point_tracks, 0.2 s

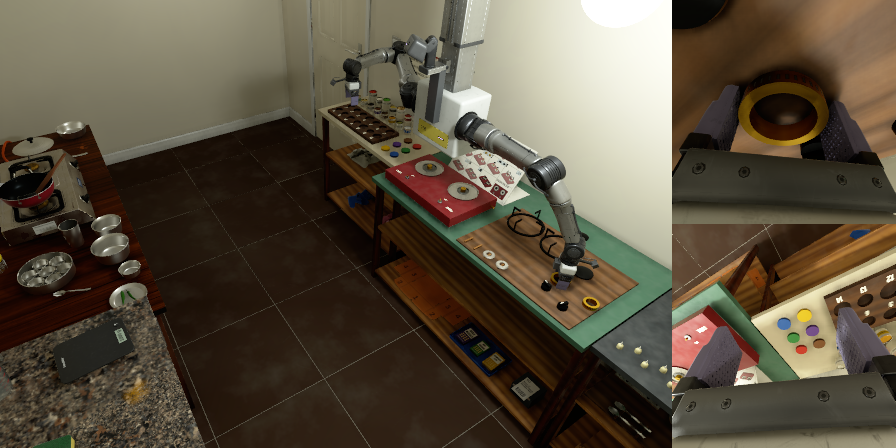R 84 -668 2451, 1 78 63, -24 -61 76, 94. L 914 223 1864, 1 78 63, -31 60 -74, 78. Base. Camera 2165, -1 -78 -63
0: (351.1, 75.9, 2.376)
1: (353.6, 102.3, 2.408)
2: (347.9, 93.7, 2.494)
10: (569.4, 256.4, 1.788)
11: (560.8, 286.5, 1.828)
12: (559.4, 269.8, 1.900)
base: (0.000, 0.000, 0.000)

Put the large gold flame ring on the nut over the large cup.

10: (569.4, 256.4, 1.788)
11: (560.7, 285.8, 1.831)
12: (559.5, 270.5, 1.897)
